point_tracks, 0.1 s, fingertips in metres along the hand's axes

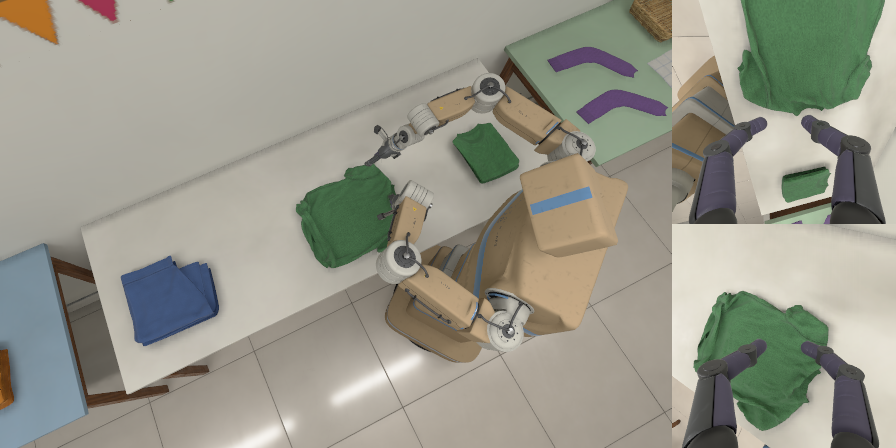R 133 -237 1445, -43 19 88, 65 -61 45, 40, tips 0 -29 146, 0 28 146. L 212 -37 1374, 0 12 99, -43 -89 11, 40, tips 0 29 146, 0 -28 146. Base. Camera 1512, -2 -33 -94
0: (389.8, 146.1, 1.340)
1: (366.6, 162.4, 1.432)
2: (376.5, 153.5, 1.459)
3 thumb: (0.000, -0.029, 0.146)
4 index: (0.000, 0.028, 0.146)
10: (401.7, 206.5, 1.255)
11: (392.2, 204.5, 1.377)
12: (400.0, 220.0, 1.371)
13 thumb: (0.000, 0.029, 0.146)
14 index: (0.000, -0.028, 0.146)
base: (0.000, 0.000, 0.000)

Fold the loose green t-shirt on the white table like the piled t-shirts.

0: (390.1, 146.1, 1.339)
1: (366.8, 162.4, 1.432)
2: (376.7, 153.5, 1.458)
3 thumb: (0.000, -0.028, 0.146)
10: (402.0, 206.5, 1.254)
11: (392.4, 204.5, 1.377)
12: (400.2, 220.0, 1.370)
base: (-0.020, -0.027, 0.000)
